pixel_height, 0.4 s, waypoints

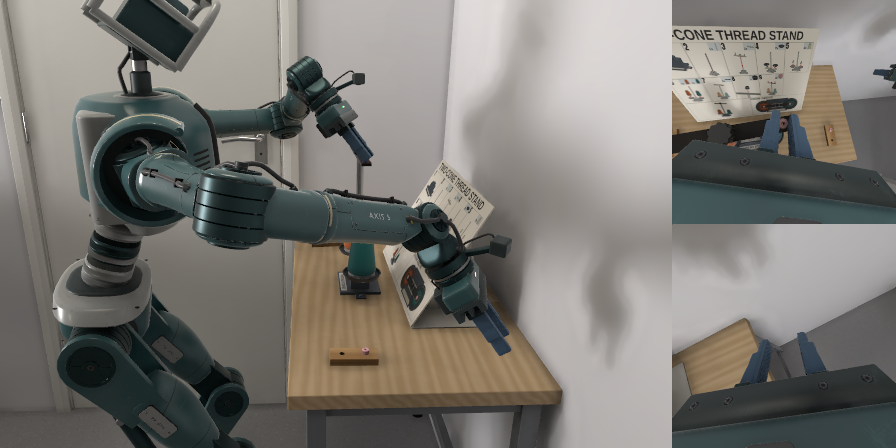R 253 441 752, 59 79 -13, -22 0 -98, 38. L 66 255 1184, 62 76 -17, -27 0 -96, 13. Base. Camera 594, 0 33 94, 100 -1 0

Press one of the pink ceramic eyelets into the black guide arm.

R500337153500500500500 L365159326502500504488 B500500500
